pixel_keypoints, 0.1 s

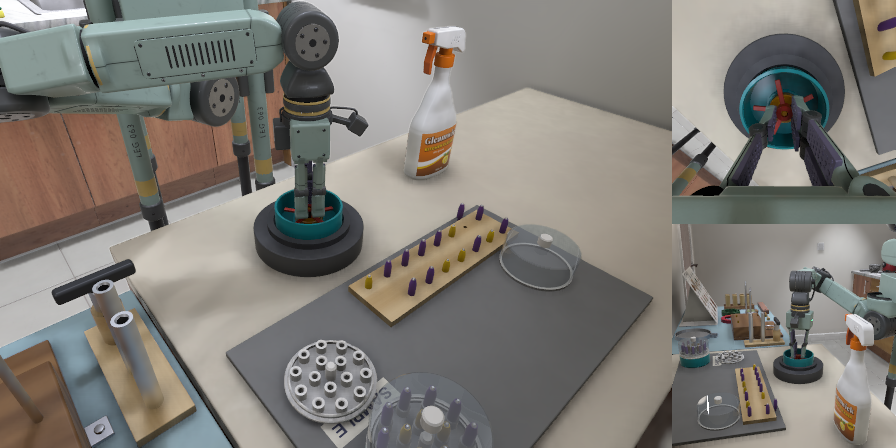R -43 -35 679, -2 80 59, 18 59 -79, 19. Base. Camera 456, 2 -80 -60

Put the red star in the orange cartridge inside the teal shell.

R471360501470454507473479494 B500500500
